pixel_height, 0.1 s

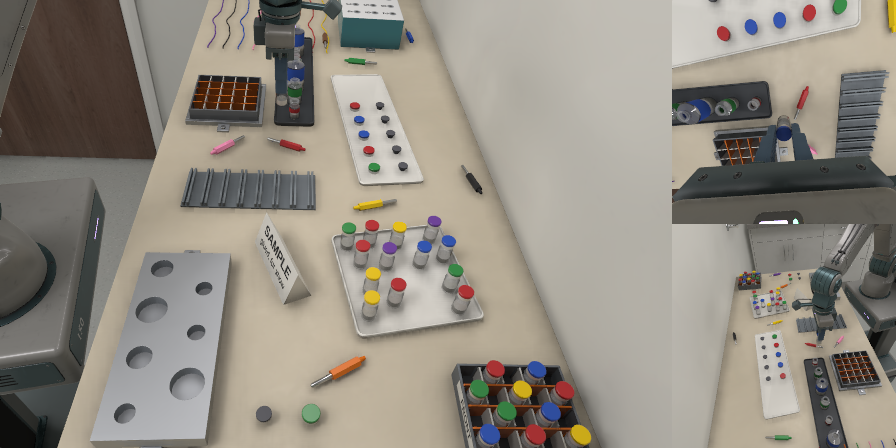R -67 469 806, 0 100 1, 4 1 -100, 20. Camera 587, 5 72 69, 100 -7 0

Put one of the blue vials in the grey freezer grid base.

R263065118500500500497
